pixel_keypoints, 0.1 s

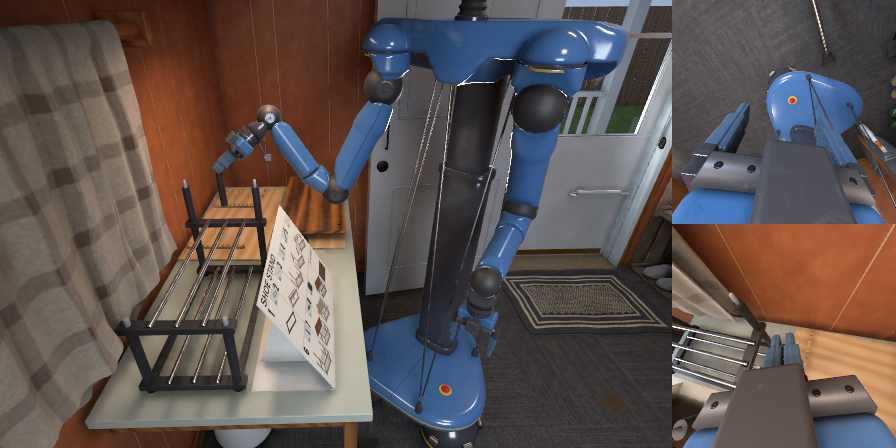R -368 -176 1177, -72 69 5, -38 -46 80, 7. L 385 338 1078, 1 86 50, -82 -28 50, 94. Base. Camera 1549, -1 -86 -50

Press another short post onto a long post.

R409376459381420459380417453 L640628500 B500500500
